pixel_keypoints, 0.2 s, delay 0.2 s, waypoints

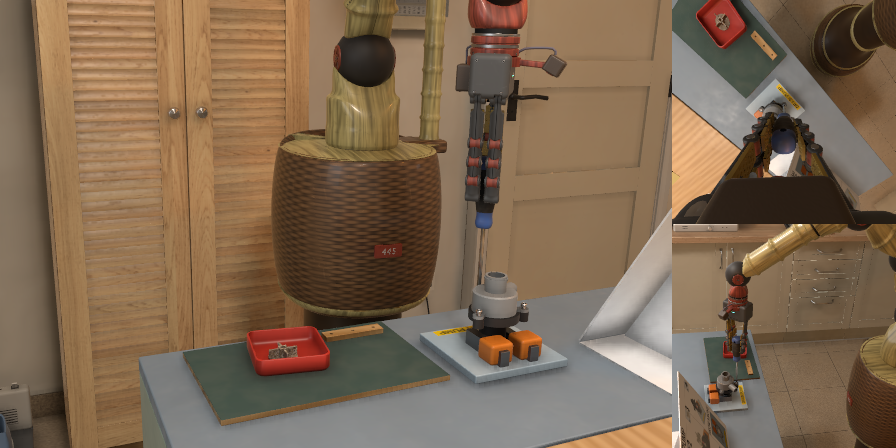R 207 -56 1026, -2 96 26, 31 -24 92, 30. Base. Camera 445, 2 -97 -26

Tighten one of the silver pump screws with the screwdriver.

R654314503636445516658441490 B500500500
